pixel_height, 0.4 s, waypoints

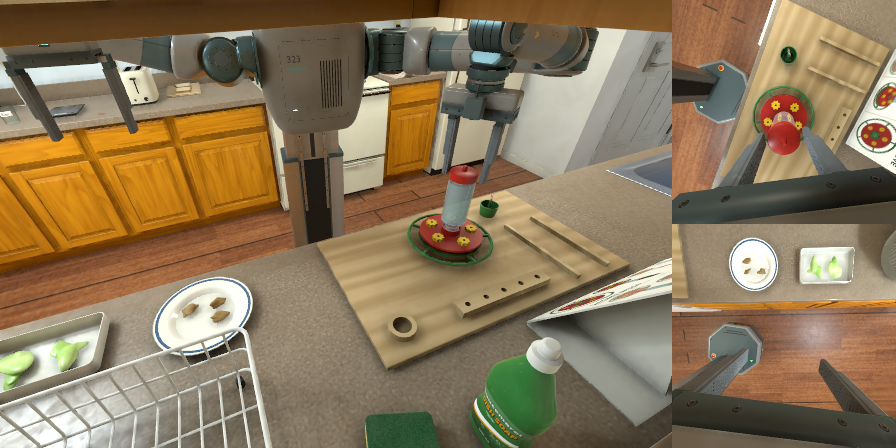R -488 203 614, 0 100 0, -98 0 -22, 128. L 263 312 602, 0 100 0, 80 -1 -60, 67. Base. Camera 519, -2 59 81, 100 3 0

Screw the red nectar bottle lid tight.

R094129316500500500500 L464170207500437500500 B500500500
